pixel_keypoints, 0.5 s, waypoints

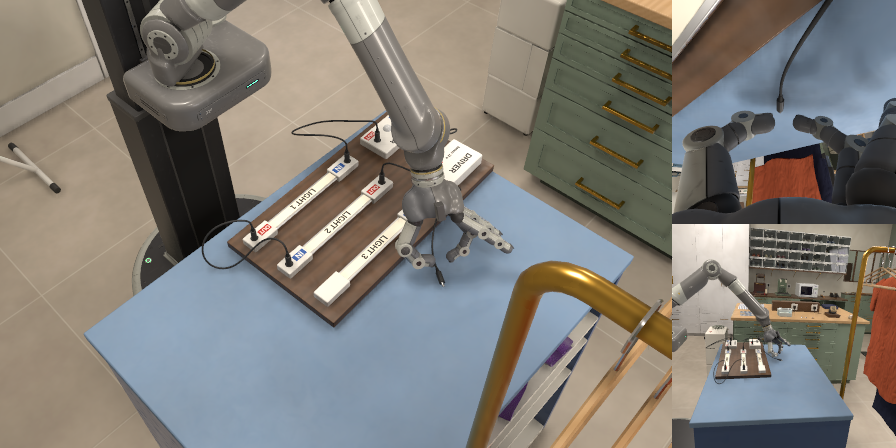R 206 74 1333, 20 88 44, 97 -24 5, 22, tips 0 -24 158, 30 125 156, 0 21 161, -30 125 157. Base. Camera 1988, -3 -63 -77

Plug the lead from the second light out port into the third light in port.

R593492521590575521612566521t500500500i500500500m500501500r500500500 B500500500
